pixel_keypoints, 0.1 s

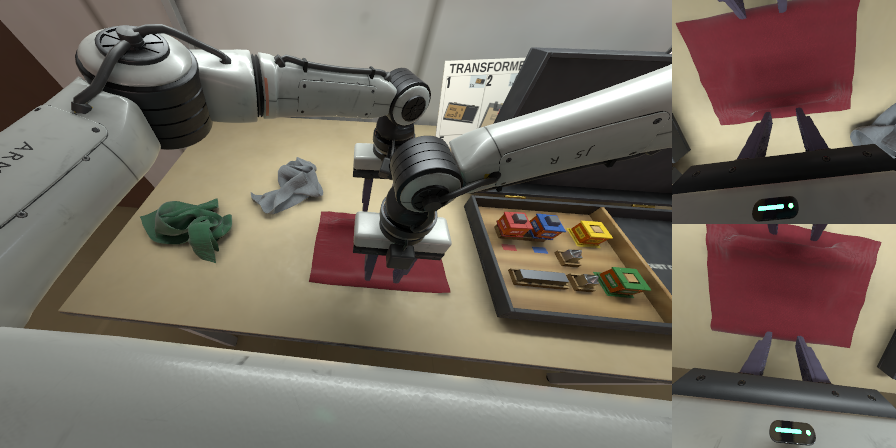R 92 99 444, 0 58 81, 100 8 -6, 45. L 99 -36 540, 0 58 81, -100 -7 5, 45. Base. Head 6 54. Camera 1267, 0 -58 -81

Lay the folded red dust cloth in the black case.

R557527500528571500560575500 L549419500527475500554478500 B500500500 E500500
